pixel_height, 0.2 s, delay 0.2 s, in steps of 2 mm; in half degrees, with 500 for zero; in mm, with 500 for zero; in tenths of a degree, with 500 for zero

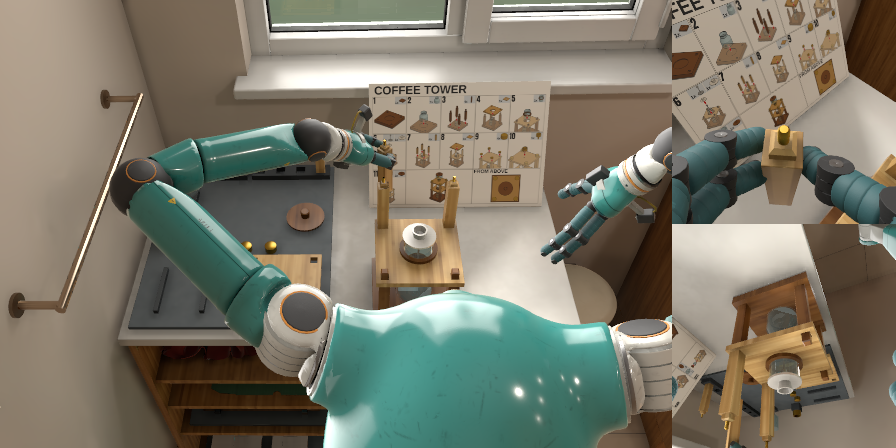R 354 838 764, -51 84 19, -35 0 -94, 126, tips 0 -75 146, 12 74 147, -12 74 147. L 63 878 996, 57 63 53, 68 0 -73, 15, tips 0 16 145, 12 -17 146, -12 -17 146. Base. Camera 1971, -3 74 68, 100 4 0

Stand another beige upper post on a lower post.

R559221567 L420170558500528500485t500469482i500525488m500525488 B500500500
